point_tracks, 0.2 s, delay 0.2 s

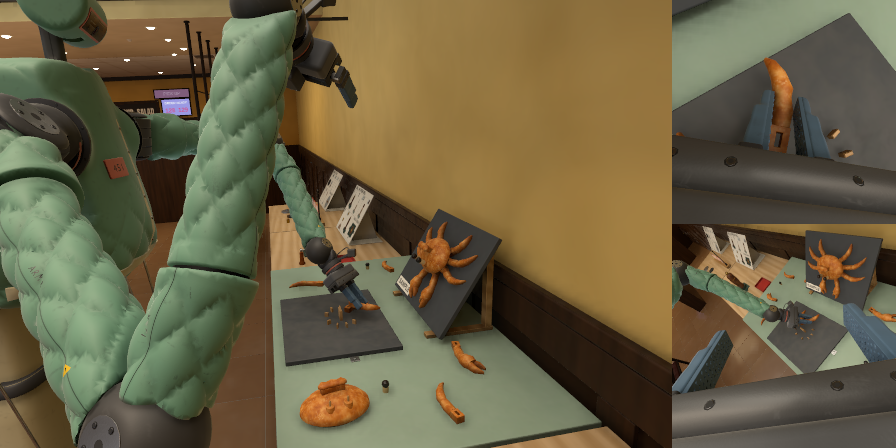R -26 -228 710, 29 22 93, 86 37 -35, 110. L 75 241 1271, 61 75 -23, -58 23 -78, 21. Camera 1469, -6 -97 -24
0: (292.5, 46.0, 0.598)
1: (288.4, 79.6, 0.733)
2: (353.0, 99.2, 0.687)
10: (335.5, 271.3, 1.298)
11: (356.1, 304.6, 1.255)
12: (363.2, 299.5, 1.286)

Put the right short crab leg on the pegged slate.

0: (292.0, 45.9, 0.598)
1: (288.0, 79.5, 0.733)
2: (352.6, 99.1, 0.687)
10: (335.9, 275.6, 1.291)
11: (355.7, 309.7, 1.246)
12: (363.1, 304.8, 1.275)
